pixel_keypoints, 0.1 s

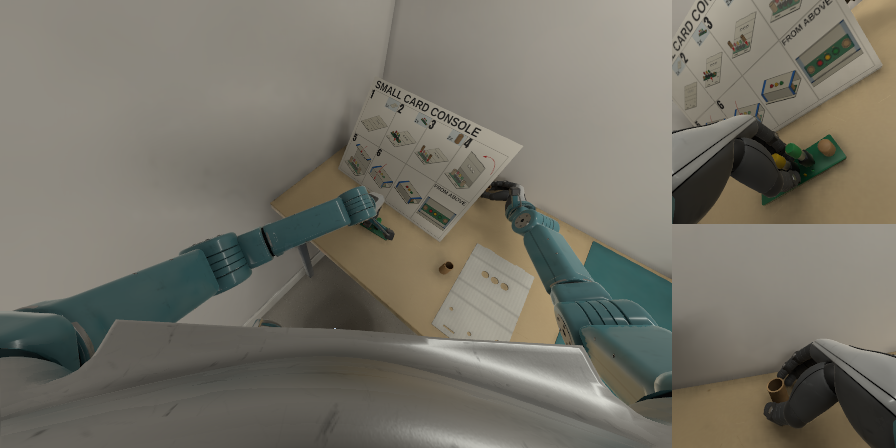R 494 -115 736, -41 -32 85, 87 -43 26, 37, tips 15 21 124, 21 73 125, 4 73 125. L 103 -12 677, 0 51 86, -46 77 -45, 14, tips 15 -31 124, 21 -60 125, 4 -61 125. Base. Camera 601, 0 -51 -86

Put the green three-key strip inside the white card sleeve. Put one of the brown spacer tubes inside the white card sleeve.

R689459500644450504652444497t500511500i500489500m500489500 L539456500532496505534489495t500493499i500504499m500502499 B500500500
